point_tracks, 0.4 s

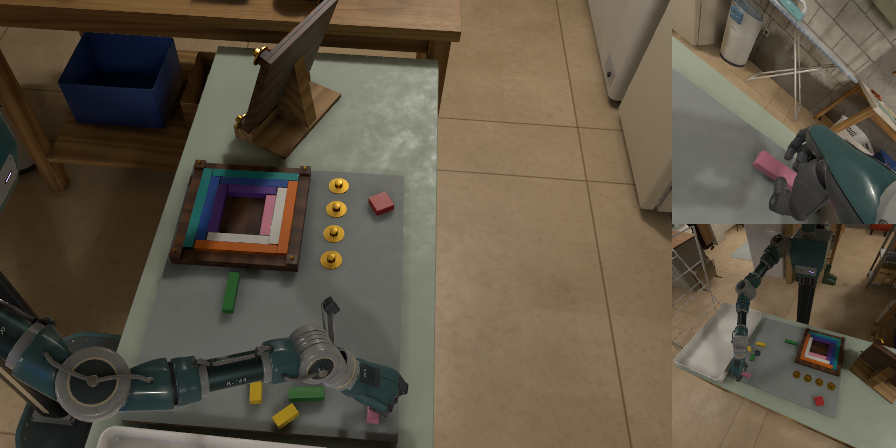R 71 313 1152, 1 59 80, 100 6 -5, 14, tips 17 26 107, 17 67 108, 7 44 74, -10 40 66, -21 39 60. Base. Camera 1144, -1 -59 -81
0: (376.8, 367.7, 1.056)
1: (364.5, 394.0, 1.153)
2: (383.4, 395.3, 1.151)
3: (0.017, 0.026, 0.107)
4: (0.017, 0.067, 0.108)
5: (0.007, 0.044, 0.074)
6: (-0.010, 0.040, 0.066)
7: (-0.021, 0.039, 0.060)
base: (0.000, 0.000, 0.000)

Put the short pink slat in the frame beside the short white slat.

0: (376.3, 368.7, 1.062)
1: (366.0, 395.0, 1.159)
2: (380.9, 396.0, 1.158)
3: (0.018, 0.030, 0.107)
4: (0.018, 0.059, 0.108)
6: (-0.010, 0.040, 0.065)
7: (-0.022, 0.039, 0.059)
